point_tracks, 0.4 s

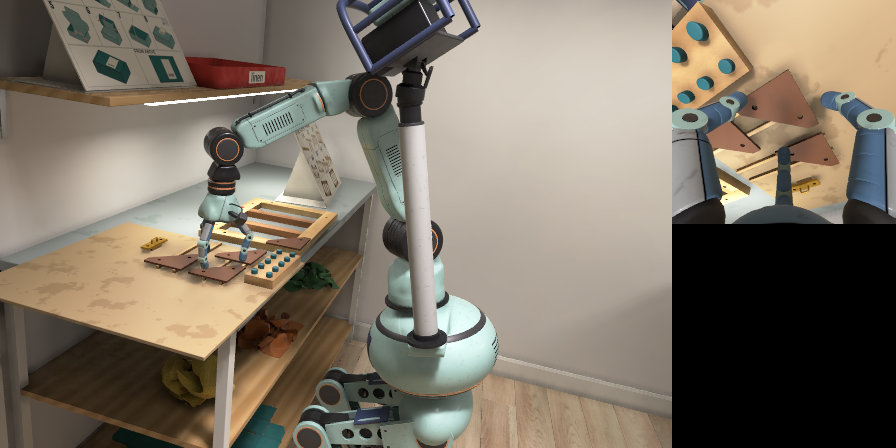R -269 71 1218, -11 95 30, -98 -5 -21, 93, tips 0 -54 146, 47 27 146, -47 27 147. Base. Camera 534, 12 -95 -31
0: (219.7, 203.8, 1.181)
1: (242.2, 254.9, 1.230)
2: (191.8, 253.2, 1.206)
3: (0.000, -0.054, 0.146)
4: (0.047, 0.027, 0.146)
5: (-0.047, 0.027, 0.147)
base: (0.000, 0.000, 0.000)

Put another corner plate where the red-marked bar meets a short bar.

0: (219.8, 206.1, 1.183)
1: (242.2, 257.2, 1.232)
2: (191.7, 255.4, 1.208)
4: (0.048, 0.027, 0.146)
